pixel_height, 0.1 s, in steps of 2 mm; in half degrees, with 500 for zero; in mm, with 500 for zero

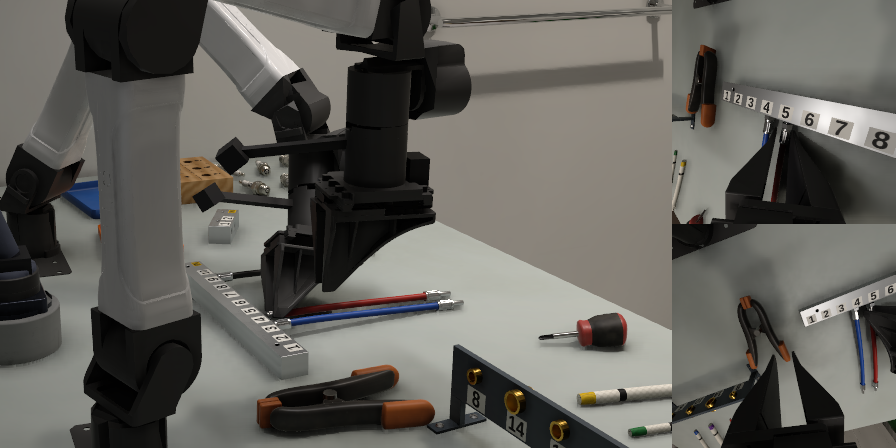R -3 358 983, -2 100 -1, -30 0 95, 21. L -58 458 1142, 2 79 -61, -39 57 73, 19. Camera 1278, 1 30 95, 100 -2 0

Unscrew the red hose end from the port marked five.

R324275460500500500501 L273310409479500491500
